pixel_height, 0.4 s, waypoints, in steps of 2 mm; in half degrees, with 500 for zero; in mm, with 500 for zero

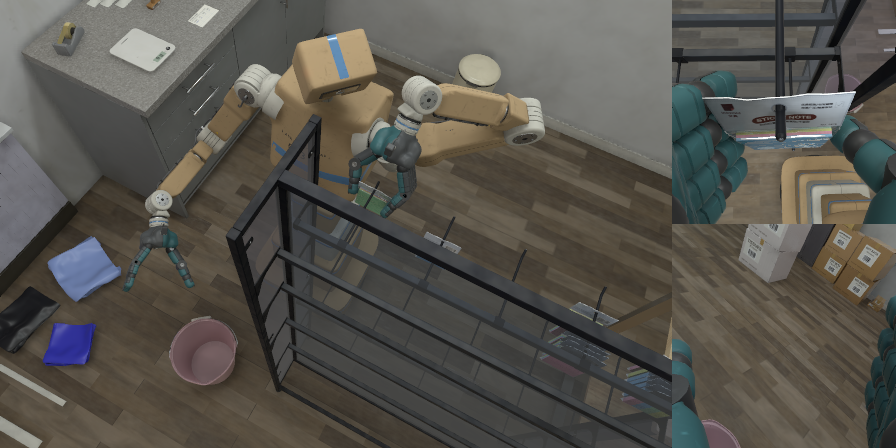R -481 1483 549, 11 23 -97, -91 -38 -19, 156, tips 0 -96 181, 43 93 184, 14 93 184, -14 93 184, -43 93 184. L 156 1018 618, -33 77 -55, -88 -4 48, 74, tips 0 52 180, 43 -48 183, 14 -48 183, -14 -48 183, -43 -48 183. Camera 2385, 5 88 46, 100 -6 0

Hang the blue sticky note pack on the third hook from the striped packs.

R158280451500500500500 L380178694513502496485t500489498i500505499m500505499r500506499l500505499
